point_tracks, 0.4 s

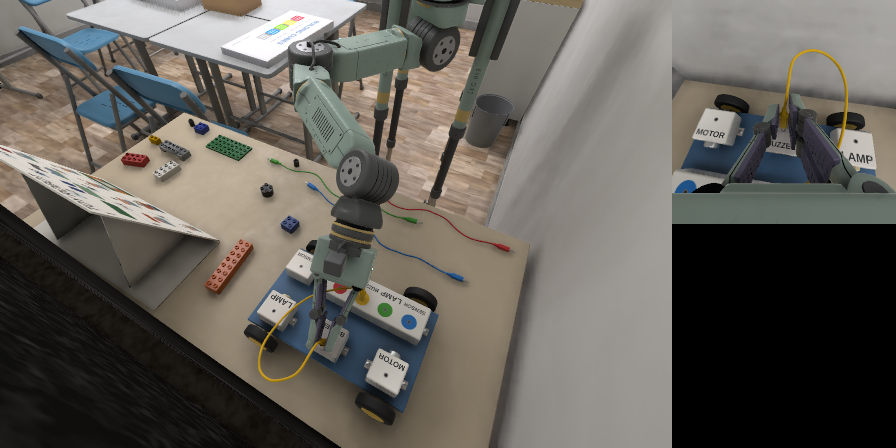R -18 169 467, -26 96 8, -94 -27 21, 12. Camera 1357, 0 -61 -79
0: (343.7, 259.2, 0.458)
1: (332.7, 338.6, 0.464)
2: (313.2, 331.3, 0.471)

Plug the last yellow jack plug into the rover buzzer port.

0: (345.4, 255.4, 0.456)
1: (332.7, 331.7, 0.472)
2: (319.4, 326.8, 0.477)
